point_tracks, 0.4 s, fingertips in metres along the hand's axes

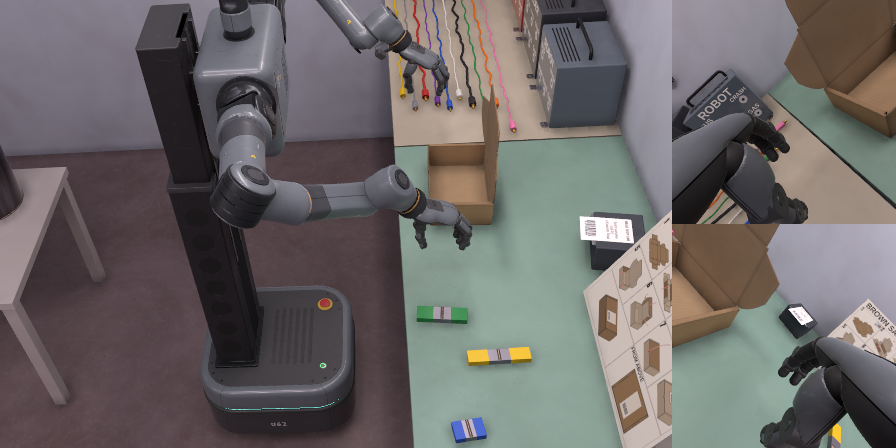R 229 33 1730, 12 73 68, 98 -21 4, 61, tips 16 8 123, 27 85 125, 6 86 125, -16 85 121. L 241 -366 2144, 12 72 68, -98 -5 21, 61, tips 17 -8 123, 27 -85 125, 6 -86 125, -16 -86 121. Base. Camera 2181, -7 -72 -69
0: (437.8, 197.1, 1.649)
1: (421.7, 242.0, 1.728)
2: (457.6, 234.4, 1.732)
3 thumb: (0.016, 0.008, 0.123)
4 index: (0.027, 0.085, 0.125)
5 middle: (0.006, 0.086, 0.125)
6 ring: (-0.016, 0.085, 0.121)
10: (422.2, 49.2, 2.062)
11: (409.1, 87.7, 2.152)
12: (438.9, 87.9, 2.135)
13 thumb: (0.017, -0.008, 0.123)
14 index: (0.027, -0.085, 0.125)
15 middle: (0.006, -0.086, 0.125)
16 ring: (-0.016, -0.086, 0.121)
base: (0.000, 0.000, 0.000)

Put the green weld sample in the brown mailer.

0: (437.8, 203.6, 1.643)
1: (422.9, 249.9, 1.719)
2: (455.6, 238.7, 1.732)
3 thumb: (0.017, 0.010, 0.123)
4 index: (0.027, 0.084, 0.125)
5 middle: (0.006, 0.084, 0.125)
6 ring: (-0.016, 0.084, 0.121)
10: (422.2, 49.2, 2.062)
11: (409.2, 87.7, 2.152)
12: (438.9, 88.0, 2.135)
16 ring: (-0.017, -0.086, 0.121)
